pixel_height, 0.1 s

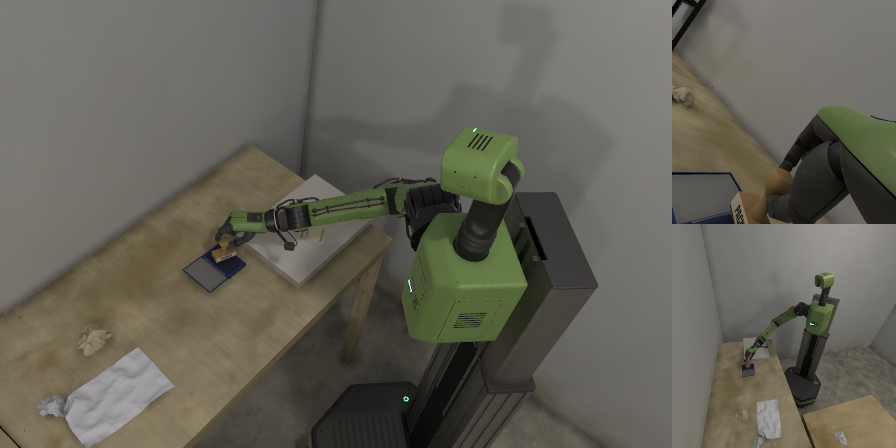R -145 1400 1112, -57 82 -2, -82 -57 -5, 14, tips 15 26 124, 15 65 125, 7 44 63, -11 42 56. Camera 1498, 9 75 65, 99 -12 0

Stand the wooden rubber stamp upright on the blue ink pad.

R224242088499500500486t501518495i502485495m500500500r500500500
